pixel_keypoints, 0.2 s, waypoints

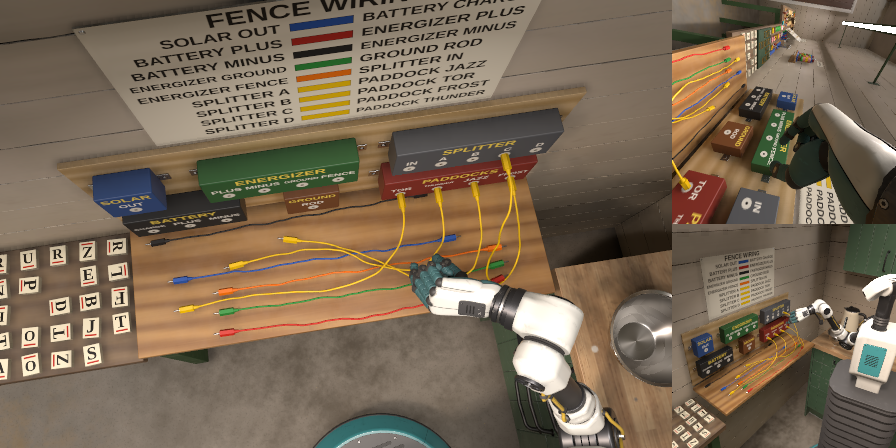R 153 69 1012, -36 -62 69, -93 32 -20, 13, tips 15 27 124, 16 67 125, 6 43 74, -10 40 66, -22 40 59. Base. Camera 1293, 0 -27 -96

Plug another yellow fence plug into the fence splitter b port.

R626637500599554500580565499t500500500i500501500m500500500r500500500l500500500 B500502500
